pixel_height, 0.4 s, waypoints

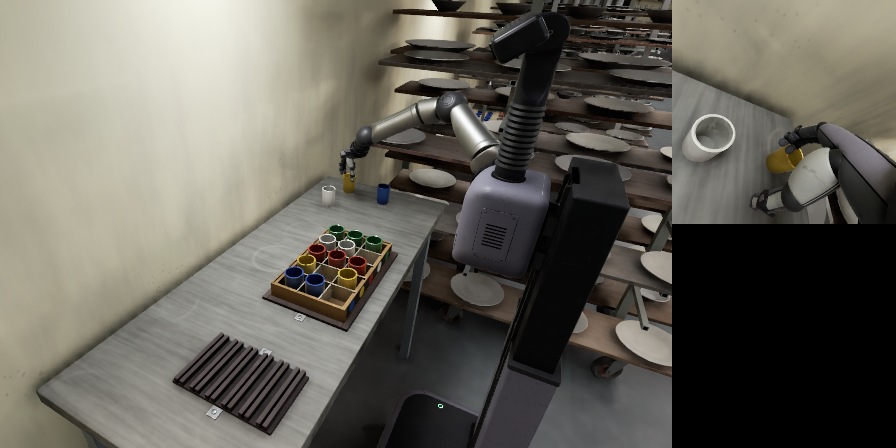R 65 587 1369, 0 100 0, -41 0 91, 62, tips 13 2 104, 20 77 105, 5 77 105, -8 34 55. Base. Camera 696, 2 50 86, 100 -4 0

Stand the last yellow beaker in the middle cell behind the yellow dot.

R349168100501497500499t500500500i500500500m500500500r500500500 B500500500
